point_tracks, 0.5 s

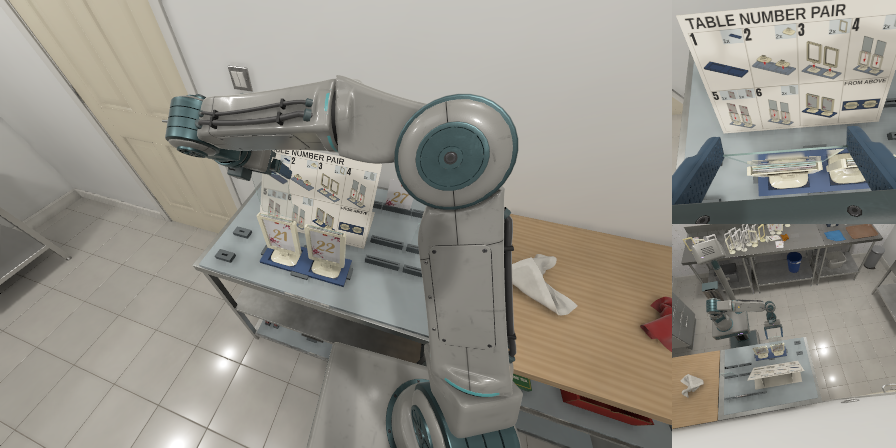R -165 -129 587, 19 6 98, 95 23 -20, 100. Base. Camera 747, 0 -66 -75
0: (235.9, 150.8, 0.470)
1: (243.2, 163.9, 0.599)
2: (288.6, 173.3, 0.575)
base: (0.000, 0.000, 0.000)

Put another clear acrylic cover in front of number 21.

0: (229.8, 153.2, 0.469)
1: (238.9, 165.7, 0.598)
2: (283.2, 175.0, 0.574)
